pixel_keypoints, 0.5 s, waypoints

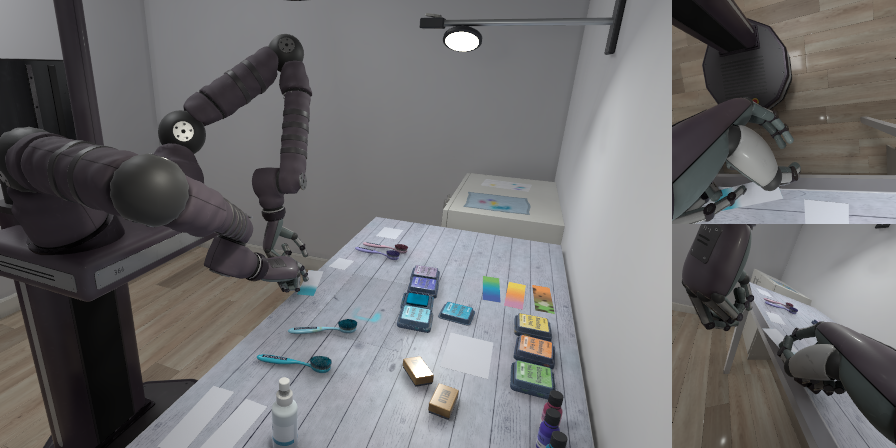R -127 177 1136, 13 74 66, 82 -46 35, 0, tips 35 89 105, 29 106 143, 6 32 67, -9 29 61, -22 31 56. L -110 101 1280, 68 65 33, 72 -68 -15, 30, tips 15 -19 139, 23 -65 141, 6 -65 140, -9 -32 70, -22 -31 63. Camera 541, 2 -94 -34

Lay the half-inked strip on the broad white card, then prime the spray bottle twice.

R438549516449601510456597506t500500500i498496501m500500500r500500500l500500500 L432511500467543500457557499t500500500i500500500m500501500r500500500l500500500
